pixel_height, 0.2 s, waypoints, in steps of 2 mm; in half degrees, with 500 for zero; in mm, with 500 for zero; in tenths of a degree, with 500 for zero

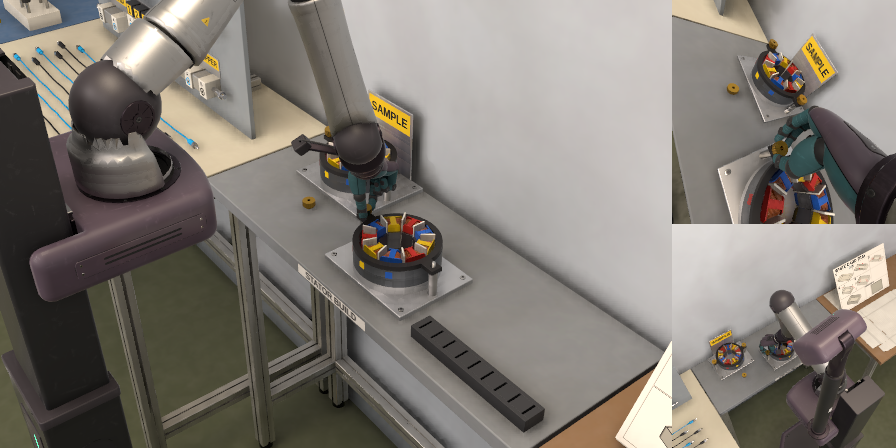R 31 871 1262, 0 100 1, 24 -1 97, 16, tips 14 30 124, 25 61 126, 6 60 125, -10 40 61, -21 39 55. Base. Camera 1806, -1 58 81, 100 2 0

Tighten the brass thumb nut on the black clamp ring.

R365206468500541500484t504532487i496481493m500487494r500500497l500501497 B500500500
